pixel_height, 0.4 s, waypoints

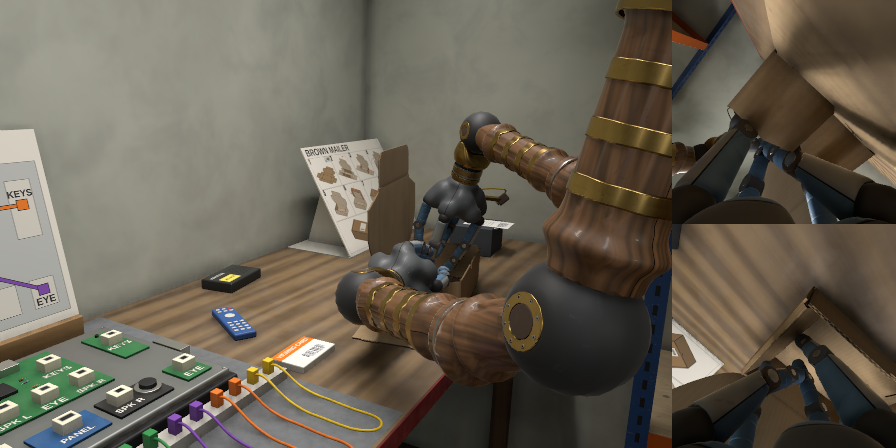R 226 339 1218, -21 94 25, -48 12 -87, 0, tips 0 27 159, 32 5 190, -1 33 188, -40 0 189. L 170 331 1050, 45 14 88, -8 99 -12, 0, tips 0 -28 161, 31 -5 189, -1 -36 190, -33 -3 190. Base. Camera 401, 0 22 98, 100 -1 0

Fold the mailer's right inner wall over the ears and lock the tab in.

R433249068507510531500t500502499i501500500m500497499r505504500 L423279057505500497500t500498498i505512501m500502500r493526500
